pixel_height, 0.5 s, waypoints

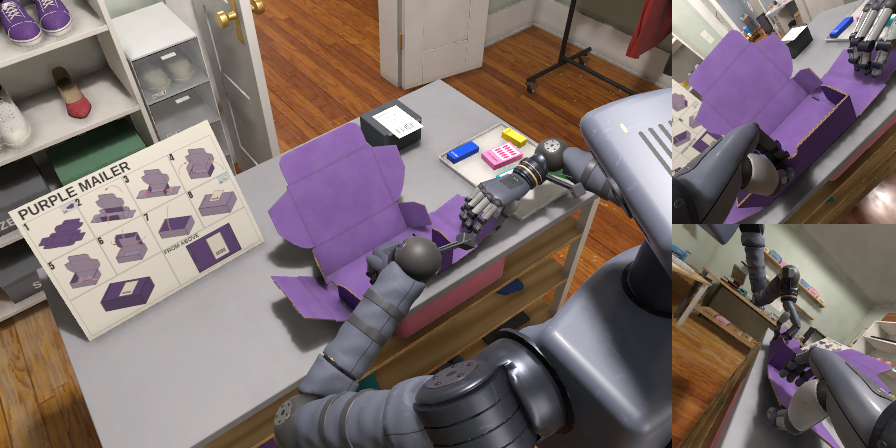R 236 945 843, -48 82 -31, -69 -57 -44, 47, tips 15 16 125, 21 78 126, 4 78 125, -13 78 122, -27 80 110. L 44 920 697, -1 100 0, 38 0 -93, 0, tips 15 -39 124, 21 -52 126, 5 -50 125, -12 -47 121, -27 -49 109. Base. Camera 988, -6 73 68, 100 8 0

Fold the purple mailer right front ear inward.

R479226060503500495501t499499499i500499500m500500500r500500500l500500500 L397291041500500500500t501470485i498526487m500506497r500503499l500500501 B500500500
